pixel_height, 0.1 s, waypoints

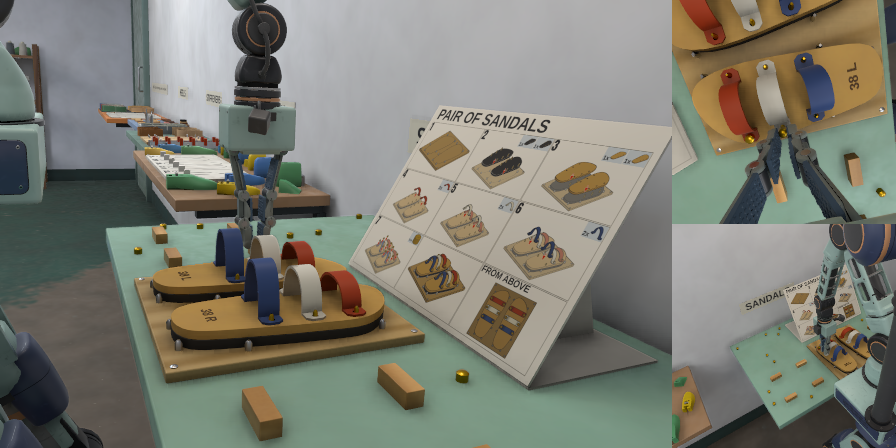R -107 215 815, 0 100 0, -91 0 -42, 12. Base. Camera 283, 1 23 97, 100 -5 0

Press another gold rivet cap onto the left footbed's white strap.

R254238058500499500488 B500500500
